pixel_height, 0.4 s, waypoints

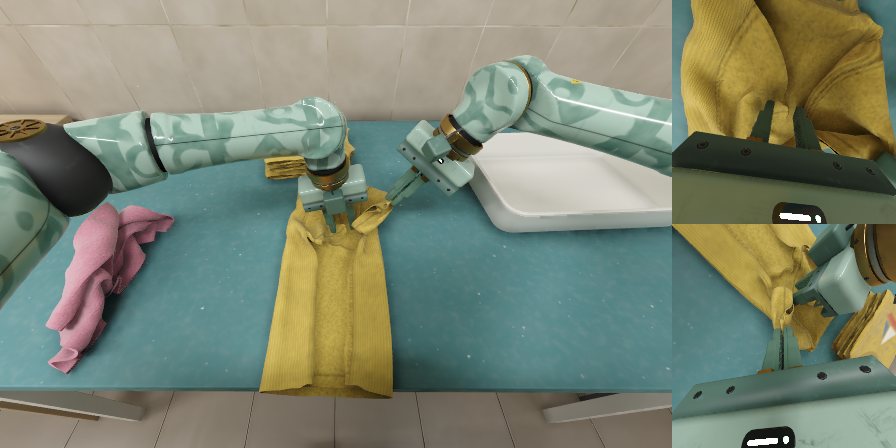R 106 322 349, -50 86 4, -74 -46 49, 3. L 12 394 344, 18 98 1, 98 -18 9, 28. Base. Head 0 49. Camera 416, 0 75 66, 100 0 0

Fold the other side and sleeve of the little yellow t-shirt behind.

R394195095500500500503 L339224022500500500485 B500500500 E500500
